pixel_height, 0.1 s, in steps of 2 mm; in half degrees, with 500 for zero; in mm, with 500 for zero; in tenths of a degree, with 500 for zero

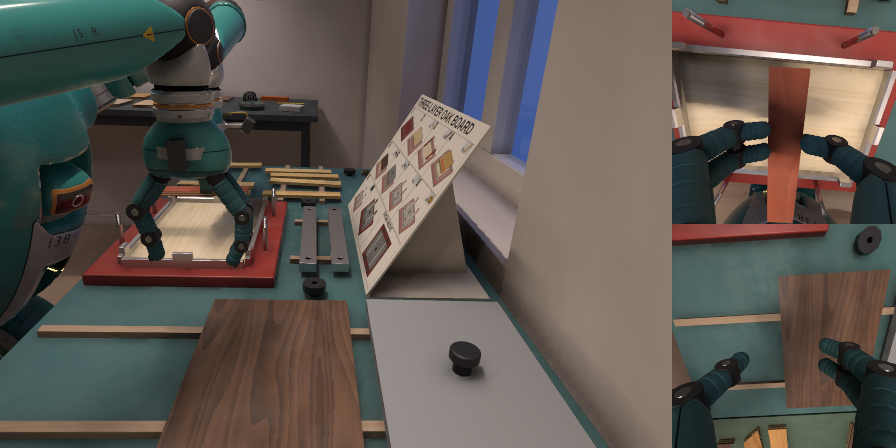R -152 223 479, 1 100 -1, 100 -1 4, 71, tips 0 -45 145, 12 44 146, -12 44 147. L -215 253 796, 2 100 2, 7 2 -100, 26, tips 0 23 130, 12 -20 131, -12 -20 131. Base. Camera 1178, 1 36 93, 100 -4 0

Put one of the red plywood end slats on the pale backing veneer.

R195248477500500500499t500500500i500499500m500500500 L207211451499502500485t500494497i500505498m500505498 B500500500
